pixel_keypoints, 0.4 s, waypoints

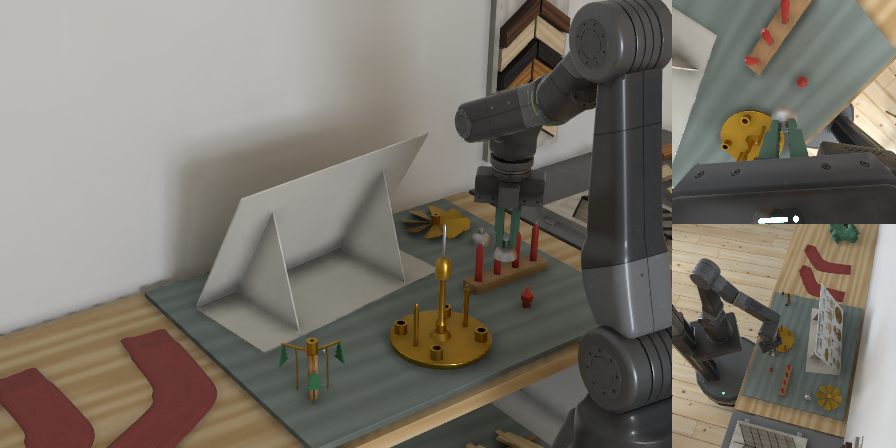R 285 25 1822, 1 90 44, 98 8 -18, 11. Camera 1806, -1 -90 -44

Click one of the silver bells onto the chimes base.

R636444475627543475639545475
